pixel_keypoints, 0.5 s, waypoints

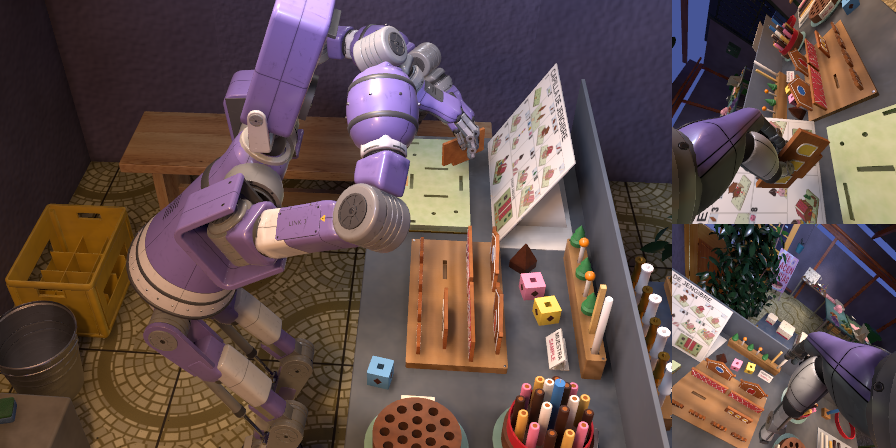R 185 -145 1488, 3 75 67, 99 4 -10, 96, tips 15 -12 123, 21 106 124, 4 106 125, -13 107 122. L 306 -197 1969, 39 57 73, -40 -60 69, 3, tips 15 -36 124, 23 -55 126, 6 -54 126, -11 -44 55. Base. Camera 2171, -3 -75 -66

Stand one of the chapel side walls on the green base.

R604295500 L587321572605371559605376562t501488497i499505498m500506497r500500500
